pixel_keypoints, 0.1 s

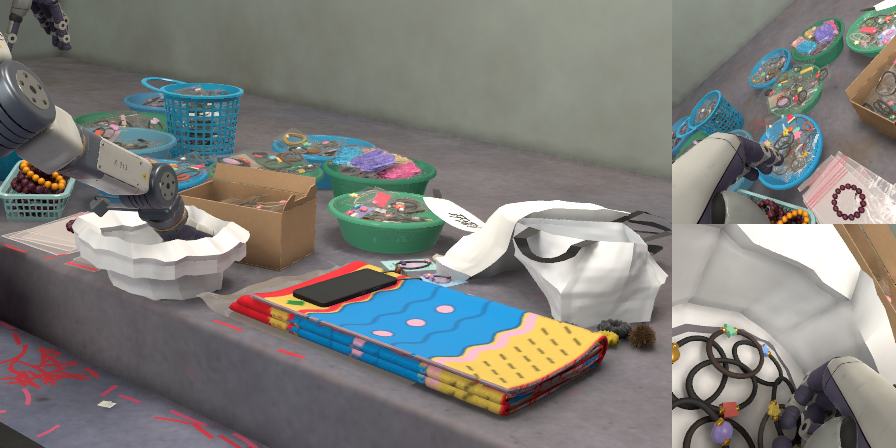R -236 106 1837, 16 97 21, 31 -25 92, 0, tips 17 35 107, 19 57 109, 6 43 74, -10 40 67, -22 39 60. L -515 -307 1927, -4 96 28, -66 18 -73, 96, tips 15 12 123, 21 -106 124, 4 -106 125, -13 -107 122, -28 -104 102. Camera 620, 4 -96 -28

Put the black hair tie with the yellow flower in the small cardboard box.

Rt500502500i501494499m500500500r500500500l501500500
